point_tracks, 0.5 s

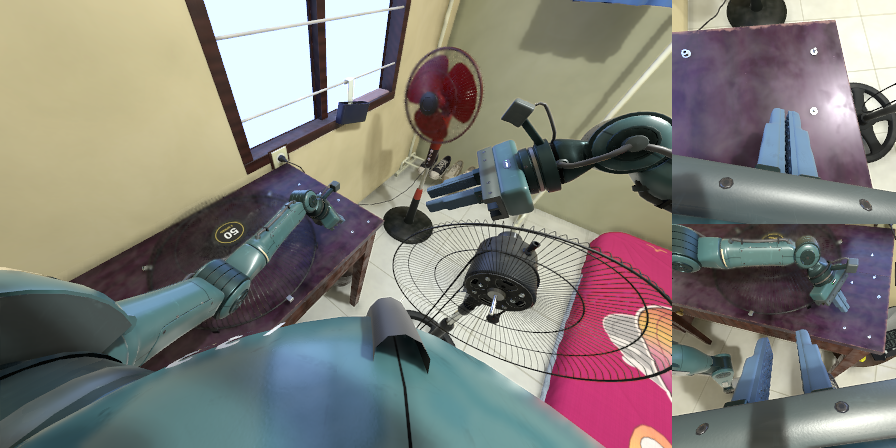R 172 -44 392, -73 22 65, 28 -77 57, 24. L 15 -16 797, 50 22 84, 51 71 -49, 2. Base. Head 11 49. Camera 1394, 0 -66 -75
0: (522.1, 171.9, 0.314)
1: (434.0, 206.5, 0.380)
2: (434.8, 188.6, 0.405)
10: (320.3, 209.2, 0.696)
11: (340.9, 220.6, 0.791)
12: (337.7, 216.2, 0.802)
base: (0.000, 0.000, 0.000)
head: (0.201, 0.850)

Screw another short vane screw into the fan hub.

0: (457.5, 186.8, 0.341)
1: (387.8, 202.8, 0.427)
2: (396.6, 185.6, 0.443)
10: (308.6, 205.7, 0.654)
11: (329.6, 218.7, 0.753)
12: (330.1, 212.8, 0.757)
head: (0.201, 0.847)
